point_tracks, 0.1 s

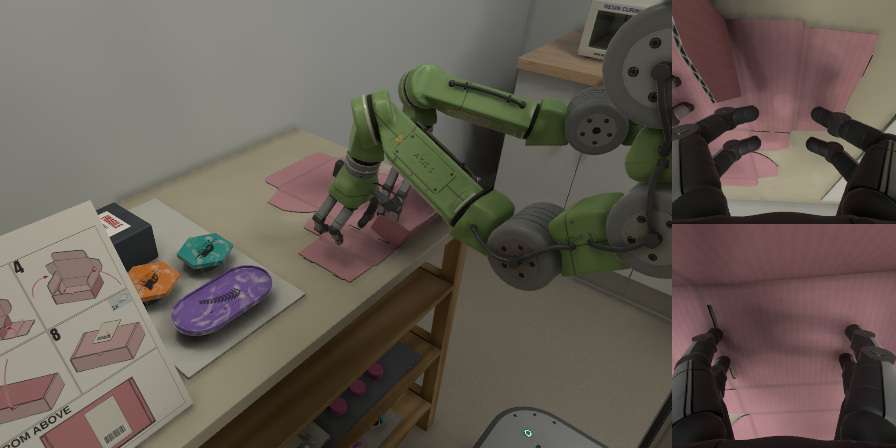R 159 -52 1118, -2 82 57, -68 41 -61, 126, tips 18 -74 146, 18 74 146, -18 74 147, -18 -74 147. L 13 8 987, -20 70 69, -64 44 -63, 51, tips 18 34 135, 18 -33 134, -18 -33 134, -18 33 134. Base. Camera 603, 1 -82 -57
0: (414.3, 149.3, 1.049)
1: (427.5, 186.9, 1.163)
2: (387.3, 212.4, 1.074)
3: (0.018, -0.074, 0.146)
4: (0.018, 0.074, 0.146)
5: (-0.018, 0.074, 0.147)
6: (-0.018, -0.074, 0.147)
10: (356.0, 180.1, 0.904)
11: (330.0, 235.8, 0.964)
12: (353.4, 219.3, 1.009)
13: (0.018, 0.034, 0.135)
14: (0.018, -0.033, 0.134)
15: (-0.018, -0.033, 0.134)
16: (-0.018, 0.033, 0.134)
base: (0.000, 0.000, 0.000)

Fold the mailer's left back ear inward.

0: (415.3, 155.9, 1.059)
1: (427.5, 193.6, 1.168)
2: (390.3, 217.8, 1.084)
3: (0.018, -0.070, 0.148)
4: (0.018, 0.066, 0.149)
5: (-0.018, 0.073, 0.148)
6: (-0.018, -0.071, 0.148)
10: (329.7, 173.5, 0.933)
11: (318.3, 228.2, 0.999)
12: (332.6, 217.9, 1.025)
13: (0.018, 0.019, 0.133)
14: (0.018, -0.013, 0.130)
15: (-0.018, -0.013, 0.130)
16: (-0.018, 0.013, 0.130)
